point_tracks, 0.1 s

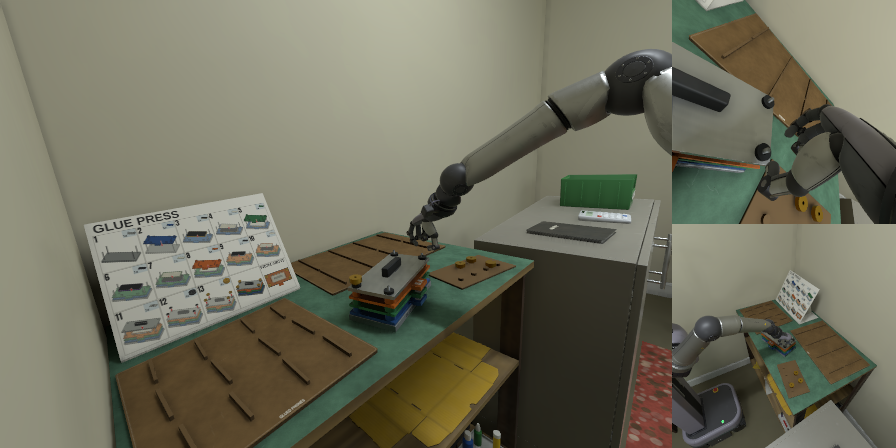R 219 63 759, 9 97 23, -44 -17 88, 23, tips 13 15 91, 14 64 92, 5 36 62, -8 33 55. Base. Camera 366, -10 -97 -24
0: (420.6, 201.0, 0.731)
1: (428.0, 250.0, 0.740)
2: (416.1, 245.9, 0.778)
3: (0.013, 0.015, 0.091)
4: (0.014, 0.064, 0.092)
5: (0.005, 0.036, 0.062)
6: (-0.008, 0.033, 0.055)
base: (0.000, 0.000, 0.000)

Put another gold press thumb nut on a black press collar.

0: (436.6, 204.7, 0.769)
1: (444.2, 250.9, 0.779)
2: (431.1, 247.3, 0.815)
3: (0.013, 0.015, 0.090)
4: (0.013, 0.064, 0.091)
5: (0.005, 0.036, 0.061)
